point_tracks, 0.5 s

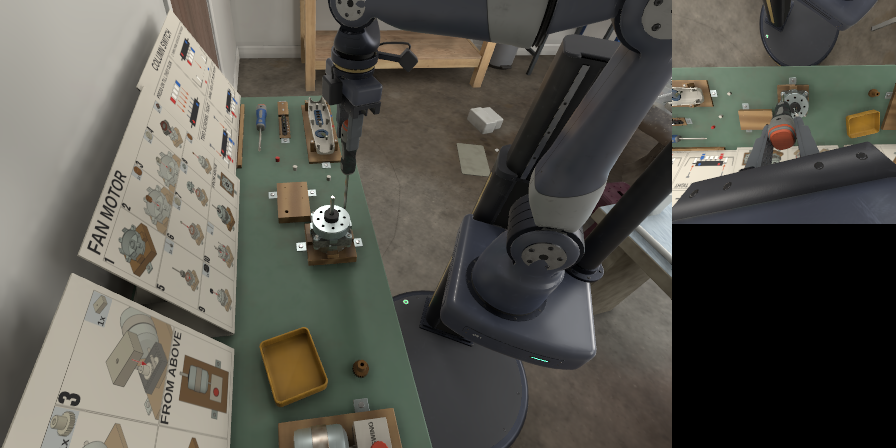R 21 -154 657, -5 67 74, 41 69 -60, 30. Base. Camera 652, 5 -66 -75
0: (352.3, 69.8, 0.568)
1: (340.7, 128.2, 0.672)
2: (352.8, 144.0, 0.642)
base: (0.000, 0.000, 0.000)

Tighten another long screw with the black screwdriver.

0: (354.6, 59.2, 0.551)
1: (336.6, 127.6, 0.640)
2: (360.6, 129.4, 0.640)
